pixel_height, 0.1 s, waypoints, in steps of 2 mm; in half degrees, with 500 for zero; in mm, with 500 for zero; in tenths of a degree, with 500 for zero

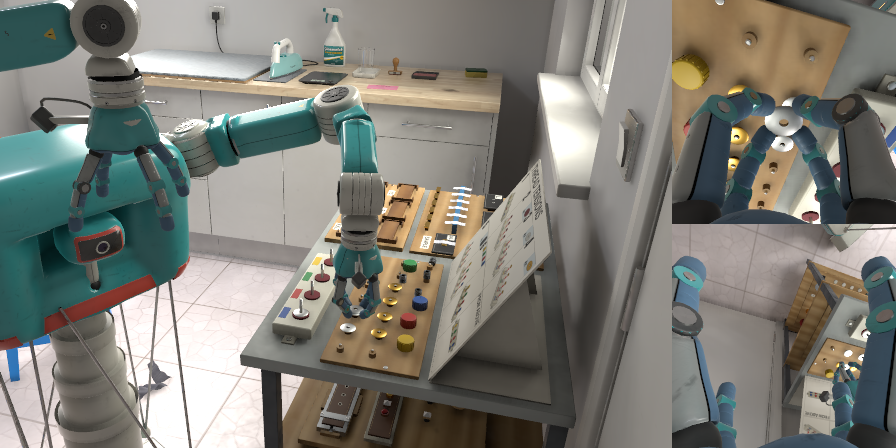R -245 293 679, 0 100 0, 67 0 75, 126, tips 0 -73 123, 72 0 123, 0 72 123, -72 0 123. L 43 572 886, -1 100 0, -72 0 -69, 23, tips 0 18 123, 18 0 123, 0 -19 123, -18 0 122. Base. Camera 1450, 1 42 91, 100 -2 0

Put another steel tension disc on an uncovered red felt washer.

R132203578500500500500 L346300439500501501486t500497499i497500499m500504498r503500499 B499500500
